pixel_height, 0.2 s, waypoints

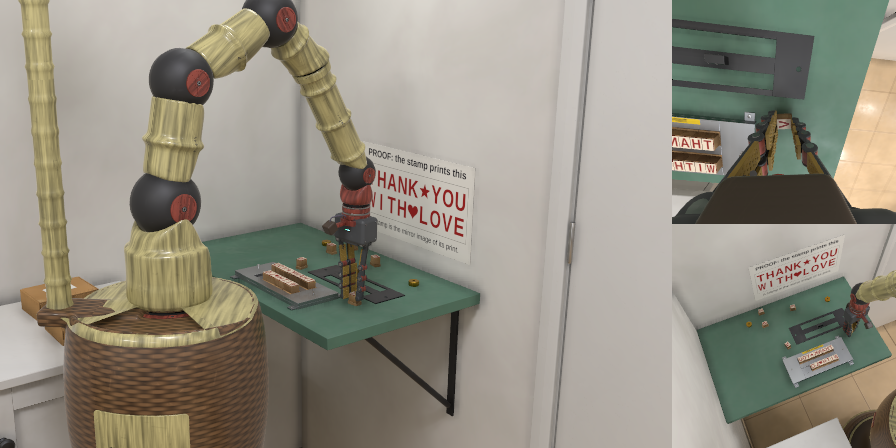R 47 689 1840, -1 100 0, 71 0 -70, 21. Camera 723, 0 28 96, 100 -1 0

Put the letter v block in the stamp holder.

R353281054500500500489
